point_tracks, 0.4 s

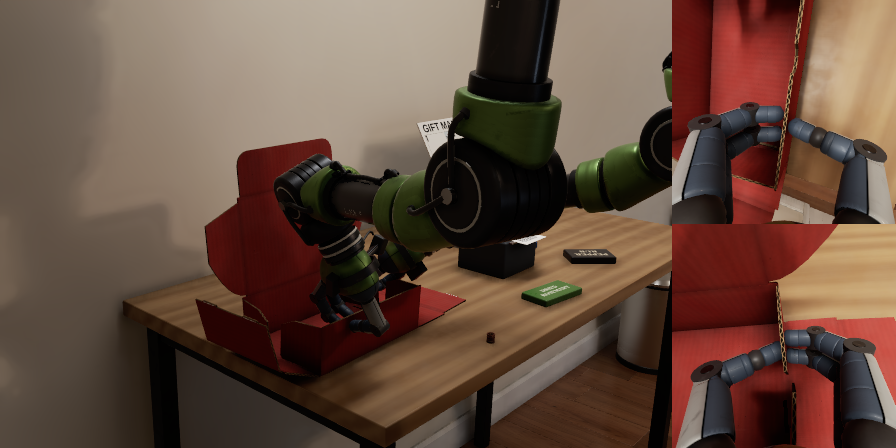R 49 110 1308, -54 54 64, 66 -20 72, 0, tips 0 -7 126, 12 7 129, -12 7 132. L 18 153 1108, 0 75 66, 75 44 -50, 4, tips 0 13 126, 12 -9 128, -12 -8 128. Base. Camera 501, 1 -96 -27
0: (404.6, 250.4, 1.230)
1: (359.4, 287.5, 1.300)
2: (366.7, 284.5, 1.315)
3: (0.000, -0.007, 0.126)
4: (0.012, 0.007, 0.129)
5: (-0.012, 0.007, 0.132)
10: (348.5, 268.7, 1.028)
11: (353.7, 330.7, 1.102)
12: (341.4, 322.4, 1.114)
13: (0.000, 0.013, 0.126)
14: (0.012, -0.009, 0.128)
15: (-0.012, -0.008, 0.128)
base: (0.000, 0.000, 0.000)

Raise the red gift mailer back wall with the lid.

0: (404.5, 253.0, 1.232)
1: (359.7, 290.8, 1.301)
2: (367.0, 287.8, 1.316)
3: (0.000, 0.008, 0.117)
4: (0.012, -0.008, 0.122)
5: (-0.012, -0.009, 0.119)
10: (335.6, 231.1, 1.002)
11: (343.3, 303.8, 1.069)
12: (298.3, 287.8, 1.079)
13: (0.000, 0.033, 0.130)
14: (0.012, -0.031, 0.131)
15: (-0.012, -0.031, 0.130)
